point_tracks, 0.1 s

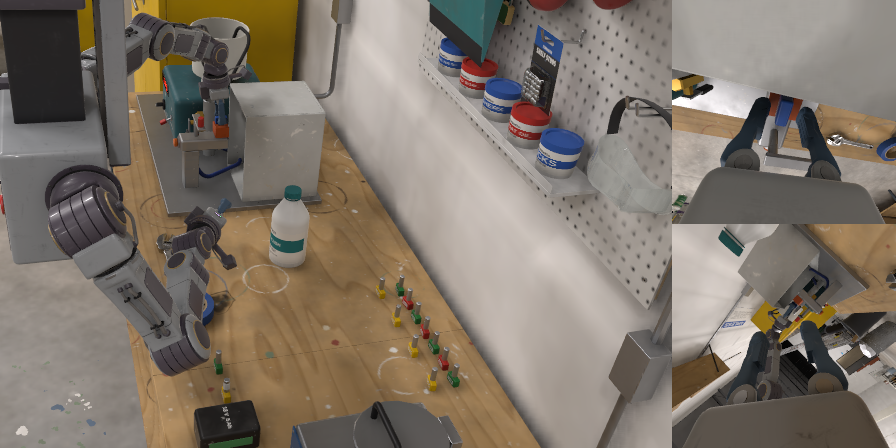R -253 -24 1691, 15 -39 91, -63 67 39, 36. L -303 -285 2063, 2 80 60, 31 57 -76, 30. Camera 1176, 11 -82 -56
0: (200.1, 234.4, 1.582)
1: (224.7, 203.1, 1.680)
2: (209.8, 220.6, 1.702)
10: (214.5, 72.6, 1.990)
11: (221.6, 118.9, 2.043)
12: (217.9, 110.1, 2.082)

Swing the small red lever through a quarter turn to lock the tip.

0: (200.1, 234.3, 1.582)
1: (224.7, 203.1, 1.680)
2: (209.8, 220.5, 1.702)
10: (212.2, 62.8, 1.971)
11: (219.6, 109.8, 2.024)
12: (216.0, 101.1, 2.062)
